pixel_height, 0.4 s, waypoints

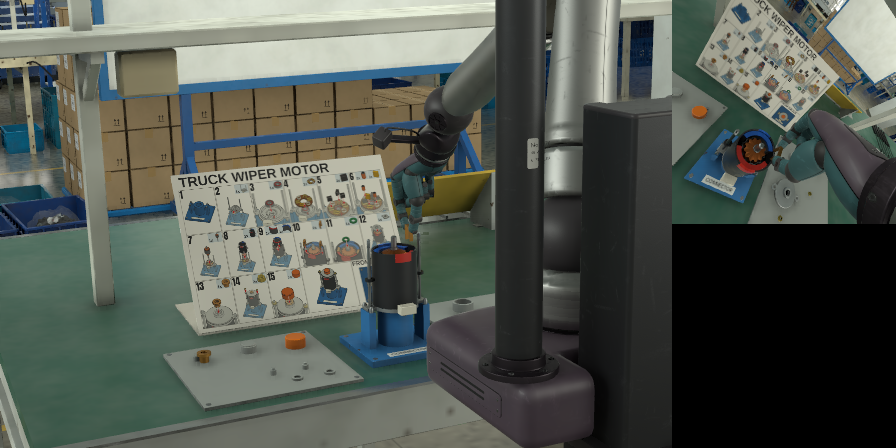R 107 453 1812, 0 100 3, -38 -3 92, 6, tips 16 31 124, 16 59 125, 6 45 63, -10 42 56, -22 42 51. Base. Camera 662, -1 24 97, 100 3 0

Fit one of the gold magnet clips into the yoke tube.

R408225203500500500494t501511497i501490497m500500501r500500500l501499500 B500500500
